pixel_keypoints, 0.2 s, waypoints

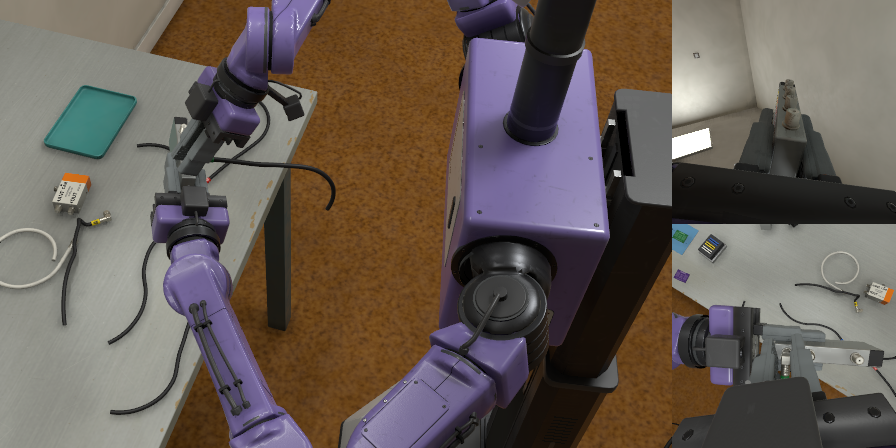R -198 -86 1206, -56 66 50, -41 -75 52, 17. L -214 -81 1262, -20 -77 61, -94 -4 -35, 24. Camera 2049, 4 -63 -78

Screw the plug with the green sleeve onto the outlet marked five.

R387289508366417505340388497 L355510501339411504354412497
